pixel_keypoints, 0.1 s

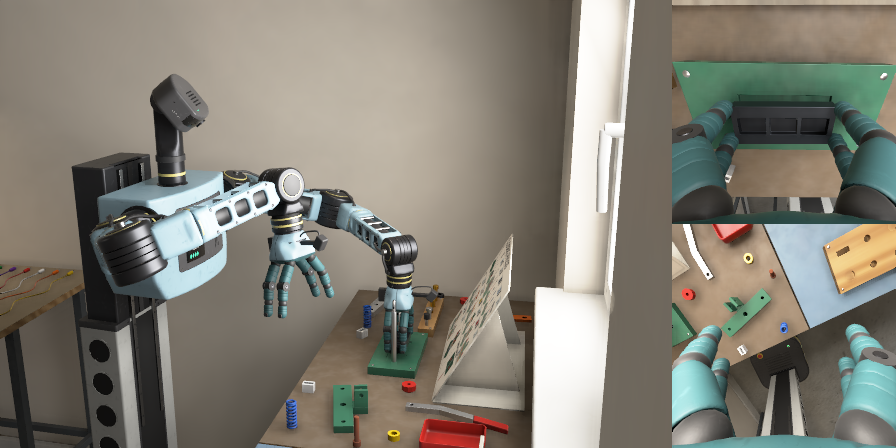R -69 144 1454, 15 98 15, -65 21 -73, 112, tips 19 -66 131, 19 66 131, -19 66 131, -19 -66 131. L 152 273 1847, 2 96 26, -24 26 -93, 93, tips 19 54 132, 19 -56 132, -19 -55 132, -19 54 132. Base. Camera 1581, -2 -96 -26

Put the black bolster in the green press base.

R453520500485598500438627500t500500500i500500500m500500500r500500500 L563599500558682504565658496t500476501i500541498m500541498r500462499
